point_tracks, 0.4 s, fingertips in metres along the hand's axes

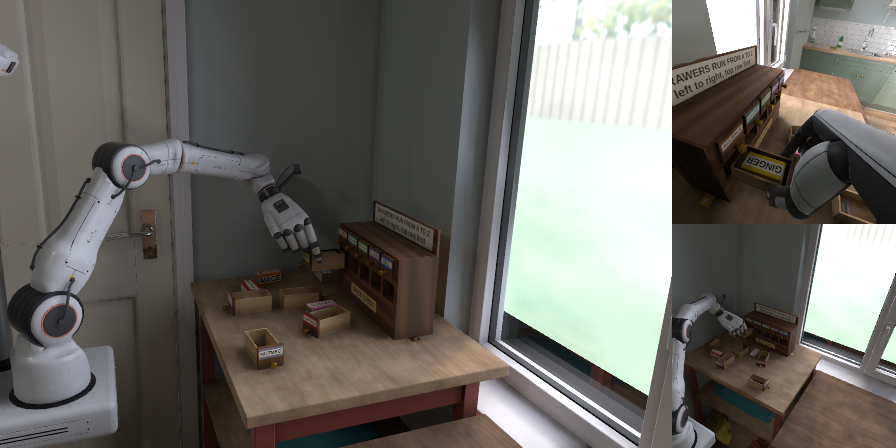R -65 83 1551, 39 83 39, 37 25 -90, 29, tips 22 32 176, 21 100 178, 9 64 89, -14 60 79, -31 59 73. Base. Camera 600, 3 -97 -25
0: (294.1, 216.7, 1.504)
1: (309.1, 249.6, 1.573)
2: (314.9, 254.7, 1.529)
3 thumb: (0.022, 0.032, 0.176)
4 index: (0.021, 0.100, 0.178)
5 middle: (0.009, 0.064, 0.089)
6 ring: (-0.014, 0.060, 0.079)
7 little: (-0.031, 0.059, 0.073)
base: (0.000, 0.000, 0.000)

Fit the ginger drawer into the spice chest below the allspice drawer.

0: (295.1, 216.5, 1.506)
1: (311.2, 249.8, 1.569)
2: (315.3, 253.4, 1.538)
3 thumb: (0.024, 0.059, 0.170)
4 index: (0.025, 0.075, 0.171)
6 ring: (-0.014, 0.061, 0.079)
7 little: (-0.030, 0.059, 0.073)
